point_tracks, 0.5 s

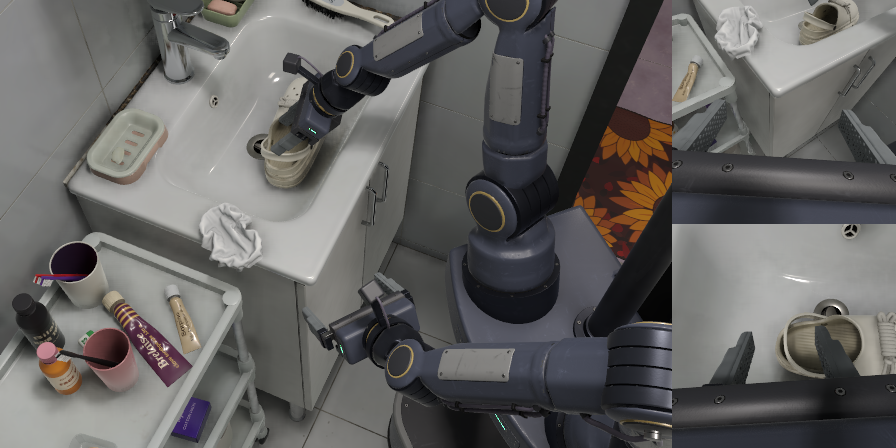R -93 -159 1430, -61 36 70, 17 -81 56, 59. L 14 109 1189, -40 -33 85, 88 -40 26, 110. Camera 1957, 1 -54 -84
0: (323.0, 100.8, 1.346)
1: (277.3, 149.7, 1.408)
2: (286.6, 116.3, 1.452)
10: (382.0, 334.3, 1.087)
11: (383.2, 279.3, 1.206)
12: (305.2, 316.7, 1.172)

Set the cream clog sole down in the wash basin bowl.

0: (333.2, 76.6, 1.294)
1: (283.5, 135.5, 1.348)
2: (296.6, 88.2, 1.410)
10: (382.1, 334.7, 1.087)
11: (383.4, 279.7, 1.206)
12: (305.4, 317.0, 1.172)
